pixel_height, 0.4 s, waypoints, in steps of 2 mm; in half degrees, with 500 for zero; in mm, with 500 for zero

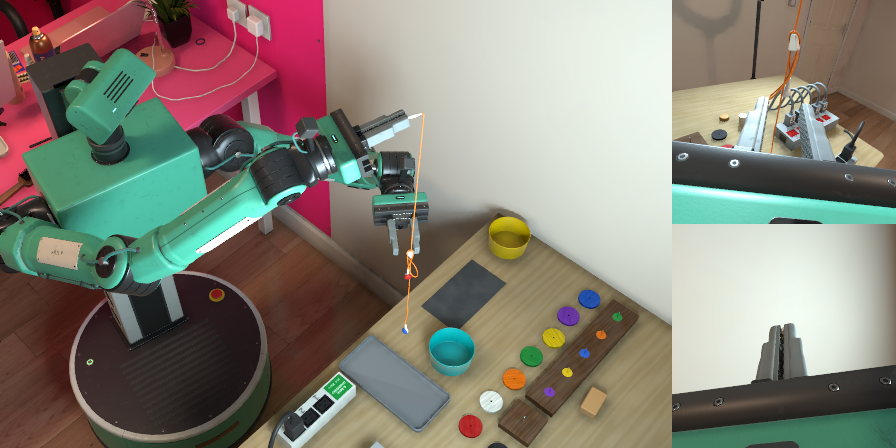R 84 910 961, 91 -21 36, 37 -1 -93, 2. L 116 1321 1032, 7 4 -100, -100 1 -7, 31. Camera 2396, -1 77 64, 100 2 0

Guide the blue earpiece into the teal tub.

R399119743500500500498 L403303460506513500500
